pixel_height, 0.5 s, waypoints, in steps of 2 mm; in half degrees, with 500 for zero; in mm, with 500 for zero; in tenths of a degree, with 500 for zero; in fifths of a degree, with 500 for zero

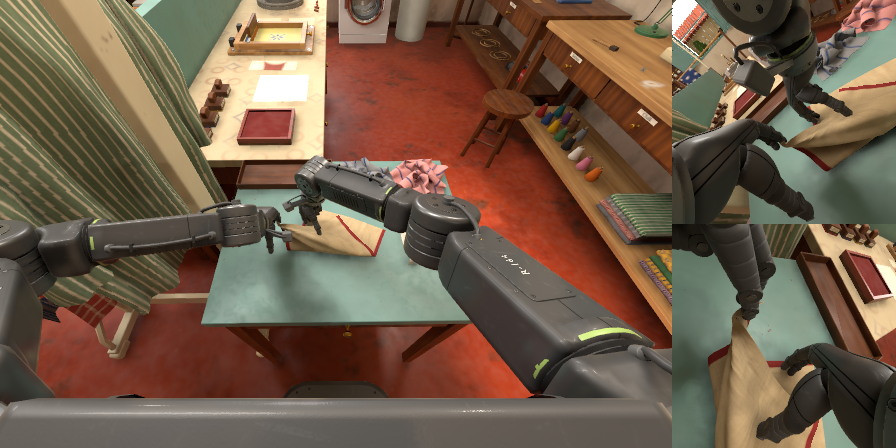R -65 609 428, 21 92 -35, -46 40 79, 68, tips 12 -1 104, 20 80 105, 5 80 106, -9 34 56, -18 33 50. L -156 552 361, 0 100 0, -1 0 -100, 75, tips 12 5 105, 20 -83 106, 5 -83 105, -8 -34 55, -18 -33 50. Base. Head 0 54. Camera 1440, 0 82 58, 100 0 0

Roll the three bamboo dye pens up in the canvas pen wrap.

R318235415499500500499t500500500i500500500m500500499r500500500l501500500 L272233444500500500499t500500500i500500500m500500500l500500500 B500500500 E501500
